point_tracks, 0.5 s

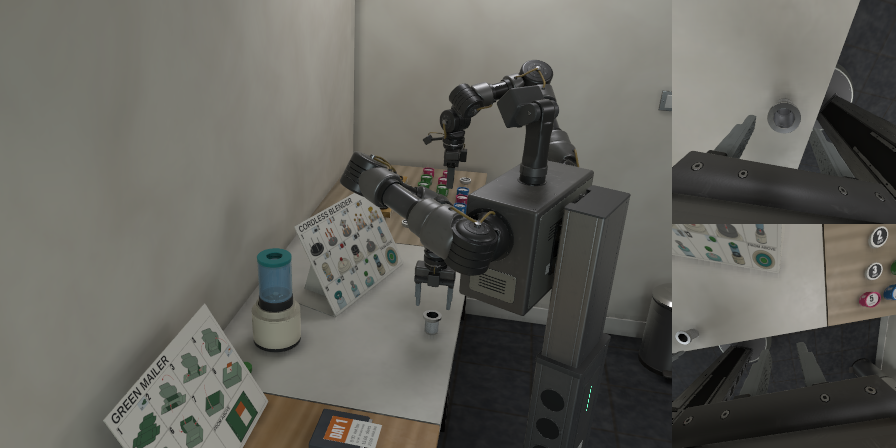R 370 -135 2140, 0 91 42, 22 -41 89, 36. L 279 226 1894, 0 91 42, 97 11 -24, 76. Base. Camera 1092, 0 -91 -42
0: (452.1, 145.9, 2.090)
1: (448.7, 184.5, 2.116)
2: (449.8, 178.4, 2.165)
10: (434.9, 264.8, 1.844)
11: (449.1, 304.1, 1.883)
12: (415.7, 299.5, 1.905)
base: (0.000, 0.000, 0.000)

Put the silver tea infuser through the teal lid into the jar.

0: (452.1, 145.9, 2.090)
1: (448.7, 184.4, 2.116)
2: (449.9, 178.4, 2.165)
10: (434.8, 267.3, 1.848)
11: (449.0, 306.4, 1.886)
12: (415.6, 301.8, 1.909)
